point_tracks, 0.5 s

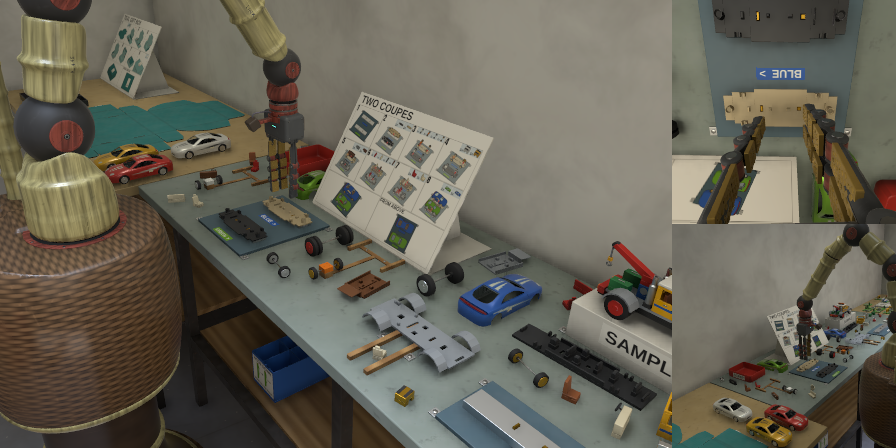R -118 -91 1418, -1 89 45, -63 -36 69, 46. Base. Camera 647, 1 -89 -46
0: (283.3, 135.8, 1.364)
1: (292.9, 188.9, 1.395)
2: (277.0, 180.2, 1.441)
base: (0.000, 0.000, 0.000)

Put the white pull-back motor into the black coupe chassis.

0: (253.6, 120.9, 1.406)
1: (268.1, 170.7, 1.450)
2: (244.1, 166.7, 1.471)
